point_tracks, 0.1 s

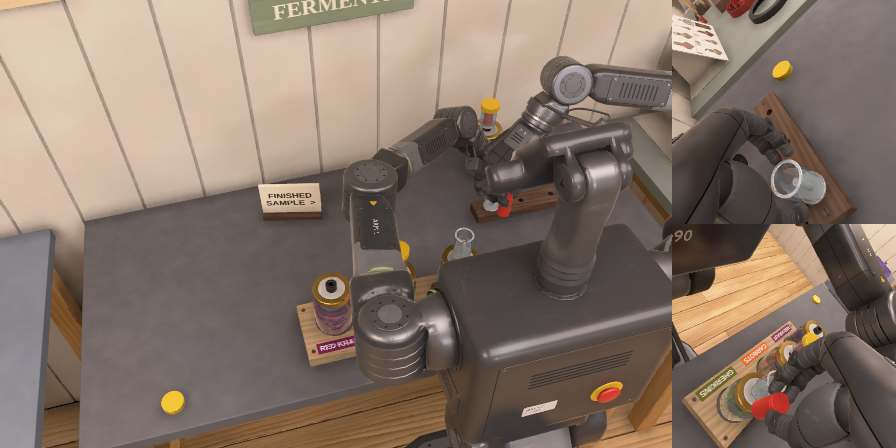R 308 -51 1153, 5 67 74, -83 44 -34, 13, tips 15 32 124, 24 59 125, 6 60 125, -10 43 56, -22 42 51. L 359 -78 1456, 5 66 75, -99 11 -4, 46, tips 15 -17 124, 24 -78 125, 6 -77 125, -10 -40 66, -21 -39 59. Base. Camera 1134, -5 -66 -75
0: (517.2, 143.9, 1.064)
1: (513.0, 190.8, 1.159)
2: (499.5, 198.5, 1.148)
3: (0.015, 0.032, 0.124)
4: (0.024, 0.059, 0.125)
5: (0.006, 0.060, 0.125)
6: (-0.010, 0.043, 0.056)
7: (-0.022, 0.042, 0.051)
10: (500.9, 149.2, 1.367)
11: (478.7, 190.3, 1.455)
12: (507.3, 187.2, 1.458)
13: (0.015, -0.017, 0.124)
14: (0.024, -0.078, 0.125)
15: (0.006, -0.077, 0.125)
16: (-0.010, -0.040, 0.066)
17: (-0.021, -0.039, 0.059)
base: (0.000, 0.000, 0.000)

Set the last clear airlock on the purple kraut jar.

0: (517.2, 144.0, 1.064)
1: (510.3, 192.3, 1.156)
2: (502.1, 197.0, 1.150)
3: (0.018, 0.053, 0.117)
4: (0.021, 0.046, 0.119)
5: (0.005, 0.052, 0.121)
7: (-0.022, 0.041, 0.051)
10: (500.0, 153.9, 1.377)
11: (480.0, 194.1, 1.465)
12: (504.4, 191.5, 1.468)
13: (0.015, -0.022, 0.124)
14: (0.024, -0.074, 0.125)
15: (0.006, -0.073, 0.125)
